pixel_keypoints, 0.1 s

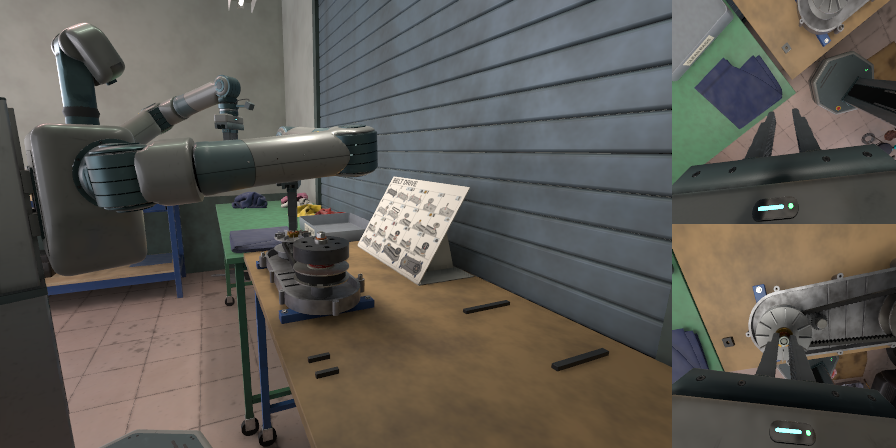R -132 4 1058, 0 98 21, 4 21 -98, 18. L -372 -217 1231, 1 98 21, -17 21 -96, 31. Base. Camera 1188, -1 -98 -21

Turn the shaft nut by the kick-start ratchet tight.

R455442500459499491455501510 L394357500 B500500500
